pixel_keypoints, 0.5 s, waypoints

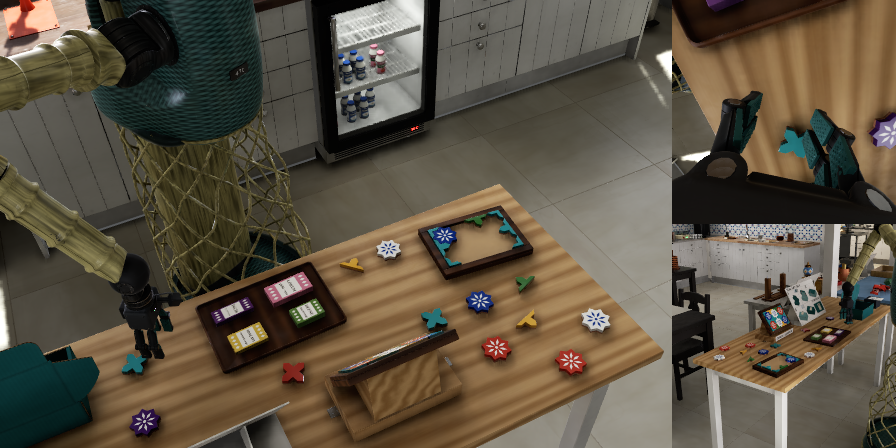R -415 267 1613, 7 71 70, -10 71 -70, 65. Base. Camera 2134, -6 -71 -70

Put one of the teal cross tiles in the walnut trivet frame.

R281639490302665491291711490 B500500500
